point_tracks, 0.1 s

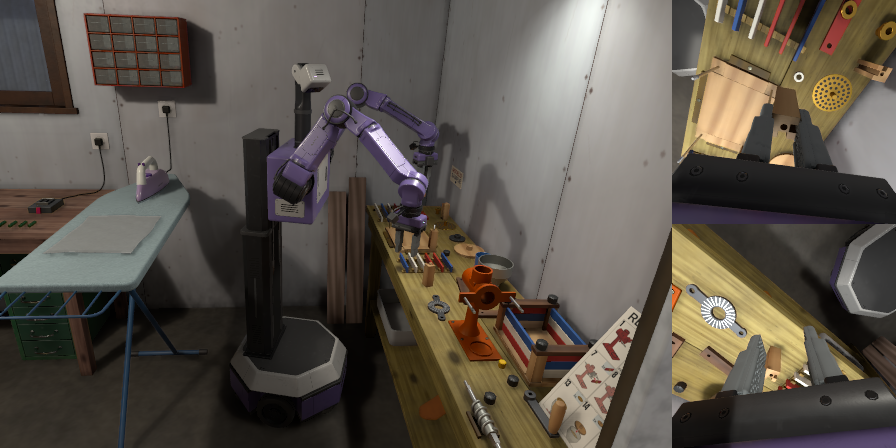R 223 83 1413, -4 93 38, -82 -24 51, 44. L 379 -191 1944, -4 93 38, 94 -10 33, 26. Base. Camera 760, 4 -93 -38
0: (409.2, 213.7, 1.368)
1: (414.5, 251.8, 1.397)
2: (396.4, 246.3, 1.429)
10: (424.9, 152.3, 1.899)
11: (426.4, 179.0, 1.952)
12: (417.2, 179.7, 1.937)
base: (0.000, 0.000, 0.000)

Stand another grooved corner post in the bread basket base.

10: (424.9, 152.6, 1.894)
11: (424.1, 179.8, 1.940)
12: (419.6, 179.8, 1.938)
